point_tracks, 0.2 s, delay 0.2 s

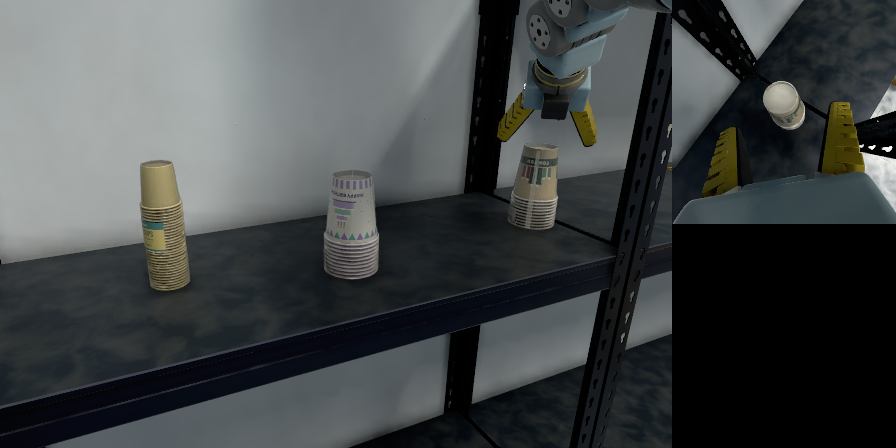R 323 -134 818, 19 50 84, 95 11 -28, 92. Camera 316, 0 -94 -35
0: (556.3, 79.9, 0.717)
1: (506.3, 134.4, 0.834)
2: (583.4, 138.8, 0.802)

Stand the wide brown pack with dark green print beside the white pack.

0: (548.4, 113.8, 0.768)
1: (502.4, 160.7, 0.885)
2: (574.8, 165.8, 0.853)
